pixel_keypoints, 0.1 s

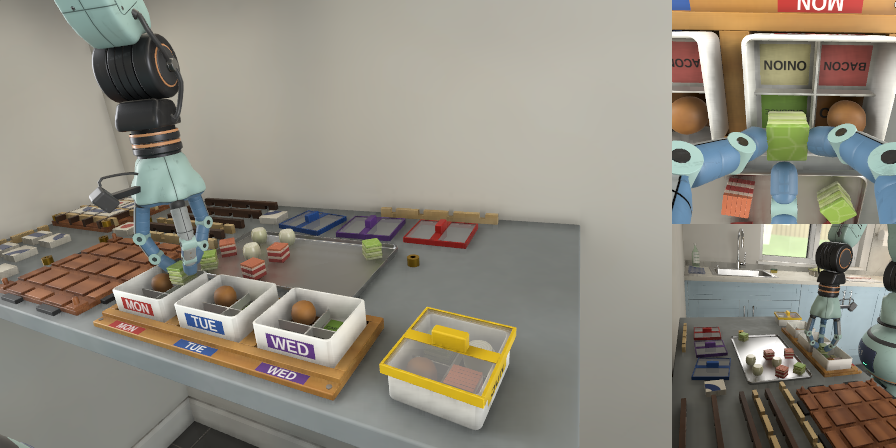R -209 50 587, 11 94 33, -53 -22 82, 21, tips 0 -19 147, 19 14 147, -12 7 144. Base. Camera 1146, -11 -93 -34

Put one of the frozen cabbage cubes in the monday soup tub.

R330429500353558511348549491t500506498i494492497m500500500 B500500500
